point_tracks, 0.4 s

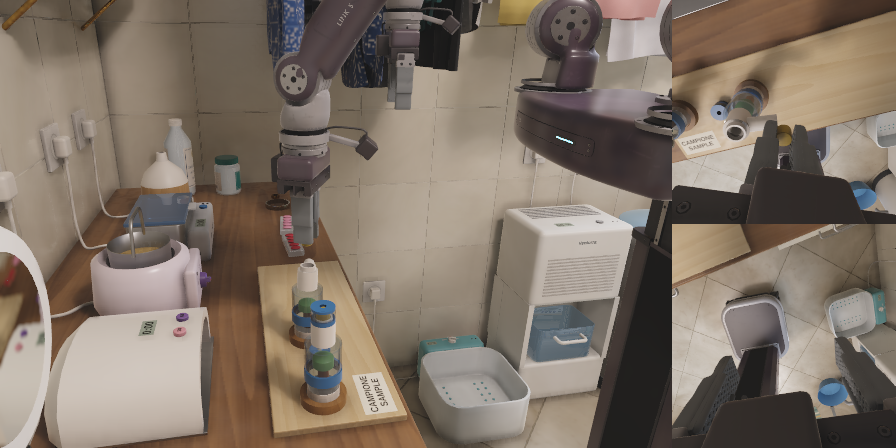R 119 -236 943, -1 93 36, -3 -36 93, 94. L -45 12 743, -1 93 37, 27 -35 90, 15. Camera 1236, 1 -93 -36
0: (401.1, 30.3, 0.900)
1: (402.3, 102.2, 0.890)
2: (393.5, 94.7, 0.997)
10: (303.7, 152.3, 0.699)
11: (308.8, 227.1, 0.758)
12: (301.3, 235.8, 0.727)

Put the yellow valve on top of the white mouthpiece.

0: (401.3, 30.2, 0.900)
1: (402.4, 102.2, 0.890)
2: (393.7, 94.6, 0.996)
10: (303.4, 163.6, 0.650)
11: (311.1, 243.8, 0.706)
12: (299.3, 251.7, 0.681)
